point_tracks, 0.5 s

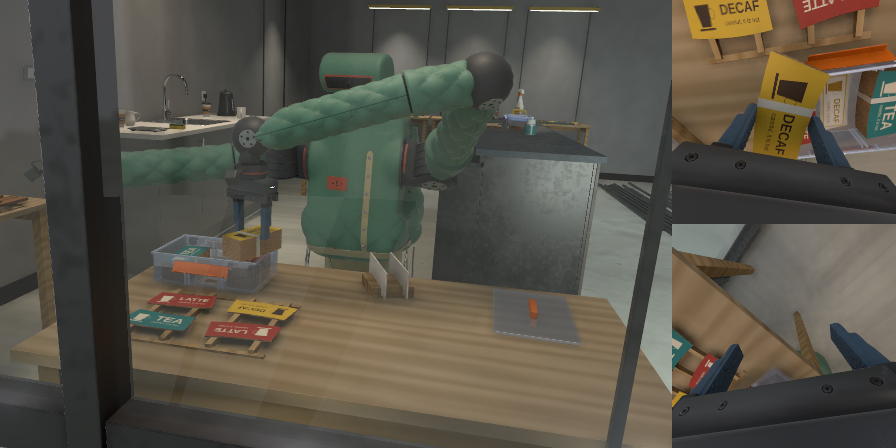R -553 16 1225, -3 97 25, -70 -20 68, 110. L -187 16 1258, -4 97 24, -83 -16 53, 64. Base. Camera 1271, 4 -97 -25
0: (76.2, 175.8, 1.195)
1: (92.8, 236.9, 1.181)
2: (69.2, 224.4, 1.270)
10: (251.3, 176.8, 1.230)
11: (237.4, 226.8, 1.281)
12: (265.7, 233.2, 1.236)
base: (0.000, 0.000, 0.000)

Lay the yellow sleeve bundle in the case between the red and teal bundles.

0: (76.2, 175.8, 1.195)
1: (92.9, 237.0, 1.181)
2: (69.2, 224.4, 1.270)
10: (217.0, 171.5, 1.293)
11: (202.3, 220.7, 1.331)
12: (233.4, 223.9, 1.313)
